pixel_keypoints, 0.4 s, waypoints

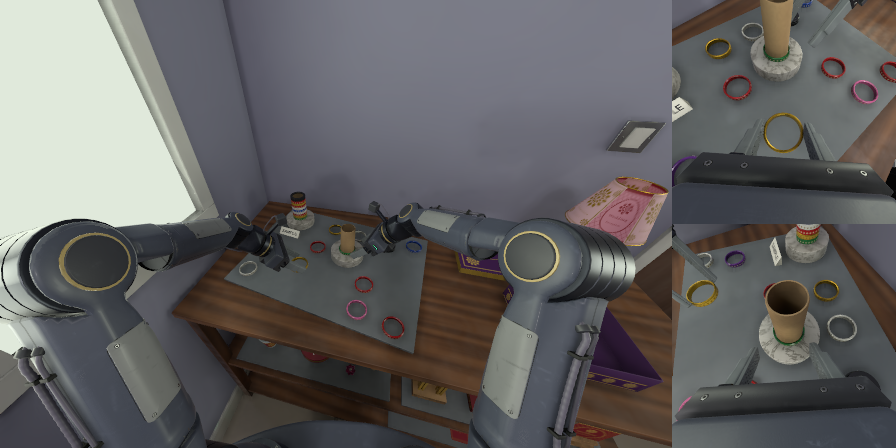R 79 76 734, -55 39 73, 52 -53 67, 72. L -117 116 690, 59 45 67, 39 57 -73, 56. Base. Camera 598, 0 -79 -62

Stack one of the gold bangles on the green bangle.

R557553426521590416531557429 L455484473488523482480502472
